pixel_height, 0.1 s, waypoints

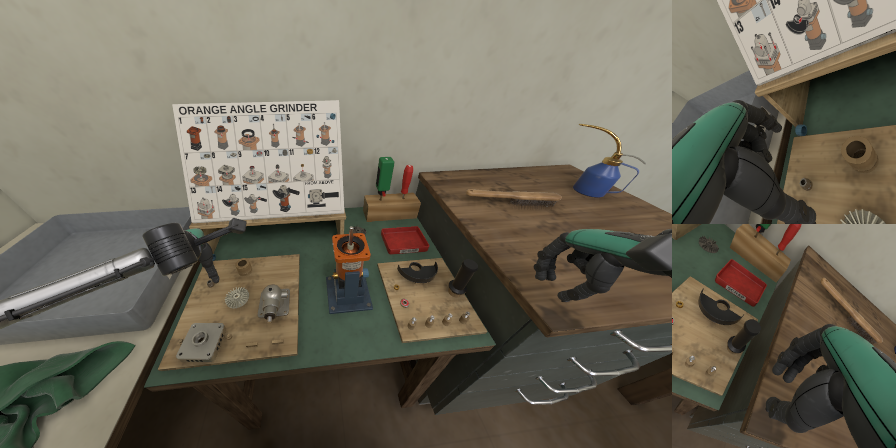R 363 314 224, 0 100 0, -3 0 100, 24, tips 15 27 125, 24 66 125, 6 66 126, -10 40 66, -22 39 59. L -311 423 367, -7 98 17, 56 18 -81, 64, tips 16 7 124, 15 -100 125, 6 -44 74, -10 -40 66, -21 -39 60. Base. Head 0 31. Camera 518, 0 64 77, 100 0 0

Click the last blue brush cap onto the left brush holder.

R555282203500501500499t500500500i500500500m500500500l501500499 L205259088511477492468t500477500i500523501m500500501r500499500l501500500 B500500499 E504501
